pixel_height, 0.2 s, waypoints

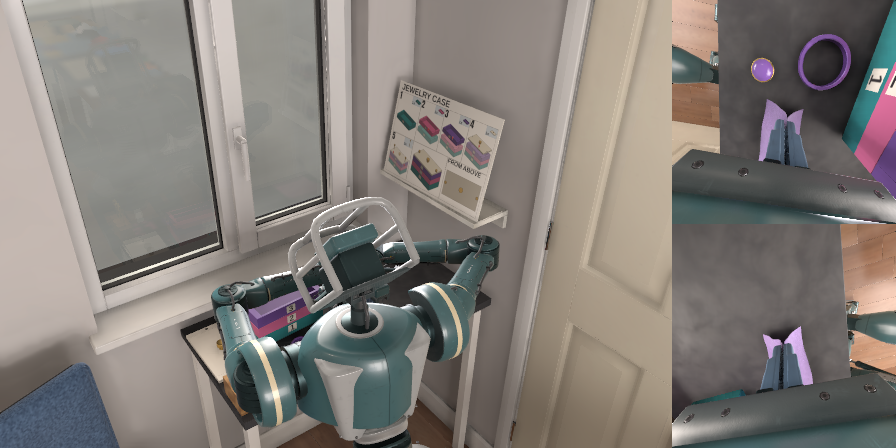R 78 1178 1426, -1 100 0, 52 0 -86, 2. L -28 1179 1358, -1 100 0, -52 0 85, 2. Base. Camera 1240, -1 52 85, 100 2 0

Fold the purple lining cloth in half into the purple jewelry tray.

R369306080500499500498 L333322078500500500498 B500500500
